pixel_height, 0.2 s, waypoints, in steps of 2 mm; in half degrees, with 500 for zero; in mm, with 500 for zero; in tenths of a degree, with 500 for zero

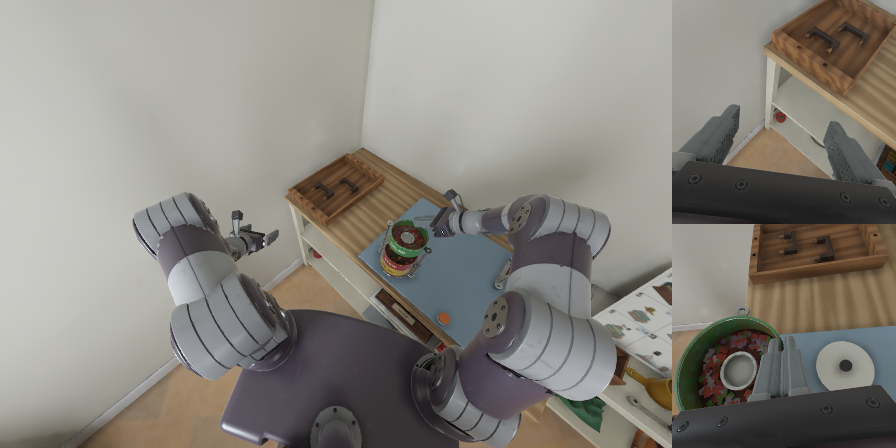R 282 619 458, -59 65 48, 64 2 76, 4. L -264 663 449, 17 62 76, 97 1 -23, 94. Base. Camera 1650, 0 81 59, 100 0 0

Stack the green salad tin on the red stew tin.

R416224506500502499496 L261230493 B500500500
